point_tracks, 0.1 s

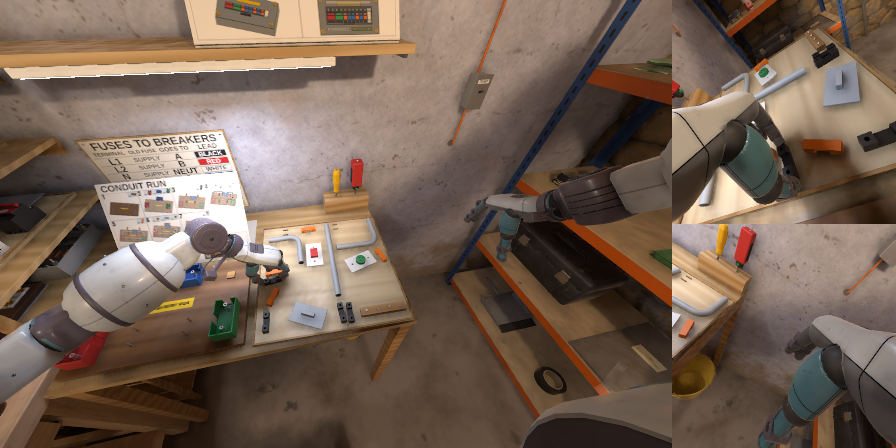R 416 30 623, 0 71 71, -14 -70 70, 119, tips 21 -14 152, 30 130 154, 6 130 155. L -206 174 724, 0 71 71, -95 22 -22, 30, tips 21 -22 153, 22 -92 154, 9 -54 85. Base. Head -8 45. Camera 1526, 0 -71 -71
0: (508.3, 200.3, 0.539)
1: (501.0, 253.8, 0.575)
2: (470.7, 216.9, 0.672)
3: (0.021, -0.014, 0.152)
4: (0.030, 0.130, 0.154)
5: (0.006, 0.130, 0.155)
10: (262.8, 254.3, 0.639)
11: (263.3, 279.0, 0.718)
12: (279.1, 274.8, 0.729)
13: (0.021, -0.022, 0.153)
14: (0.022, -0.092, 0.154)
15: (0.009, -0.054, 0.085)
base: (0.000, 0.000, 0.000)
head: (-0.136, 0.784)

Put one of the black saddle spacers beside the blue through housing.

10: (262.8, 254.2, 0.639)
11: (265.6, 278.3, 0.720)
12: (276.8, 275.3, 0.727)
13: (0.023, -0.042, 0.149)
14: (0.025, -0.074, 0.151)
15: (0.009, -0.054, 0.082)
